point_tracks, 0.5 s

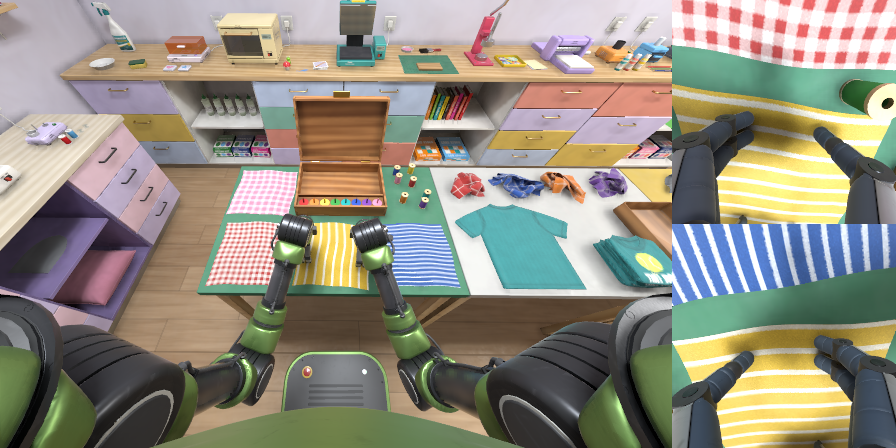R 89 99 802, 0 57 82, -8 82 -57, 66, tips 0 -42 145, 12 41 146, -12 41 146. L -102 86 810, 0 57 82, 2 -82 57, 65, tips 0 42 146, 12 -41 147, -12 -41 147. Base. Head 0 55. Camera 1533, 0 -57 -82
0: (364.1, 232.9, 0.704)
1: (360.7, 240.8, 0.826)
2: (360.3, 262.6, 0.778)
3: (0.000, -0.042, 0.145)
4: (0.012, 0.041, 0.146)
5: (-0.012, 0.041, 0.146)
10: (302.1, 228.7, 0.712)
11: (307.1, 237.1, 0.835)
12: (305.0, 258.5, 0.786)
13: (0.000, 0.042, 0.146)
14: (0.012, -0.041, 0.147)
15: (-0.012, -0.041, 0.147)
base: (0.000, 0.000, 0.000)
head: (-0.002, 0.961)

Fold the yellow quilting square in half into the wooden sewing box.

0: (364.0, 233.5, 0.706)
1: (360.6, 242.0, 0.827)
2: (360.3, 262.3, 0.782)
3: (0.000, -0.037, 0.145)
4: (0.012, 0.036, 0.146)
5: (-0.012, 0.036, 0.146)
10: (302.2, 229.3, 0.714)
11: (307.1, 238.3, 0.835)
12: (305.1, 258.2, 0.790)
13: (0.000, 0.037, 0.146)
14: (0.012, -0.036, 0.147)
15: (-0.012, -0.036, 0.147)
head: (-0.002, 0.960)
